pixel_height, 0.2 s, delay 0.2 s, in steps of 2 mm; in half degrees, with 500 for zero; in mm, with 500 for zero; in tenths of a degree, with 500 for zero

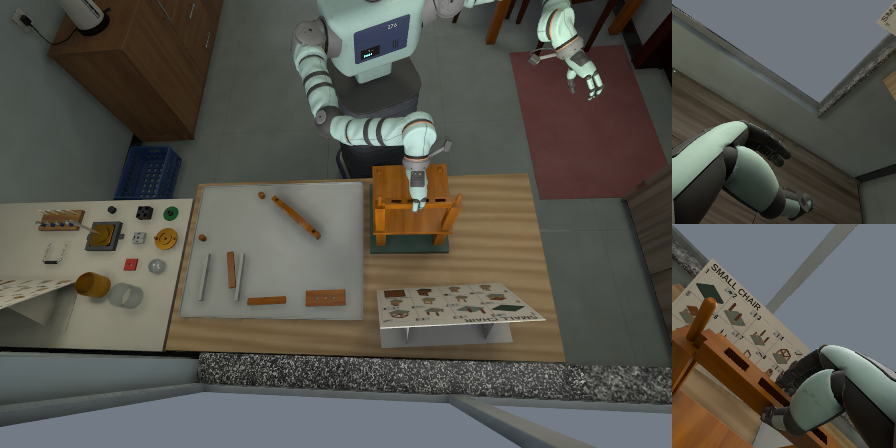R 119 861 400, 2 100 -4, -9 -4 -100, 15, tips 13 22 104, 19 50 106, 3 51 105. L 601 843 708, 35 89 -28, -43 42 80, 43, tips 12 -11 105, 17 -67 106, 4 -67 106. Base. Camera 2007, -11 92 37, 99 12 0

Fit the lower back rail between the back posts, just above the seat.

R417203567500500500485t502514496i499489496m500497499 L581092582500500500500t500500500i499500500m500500500 B500500500
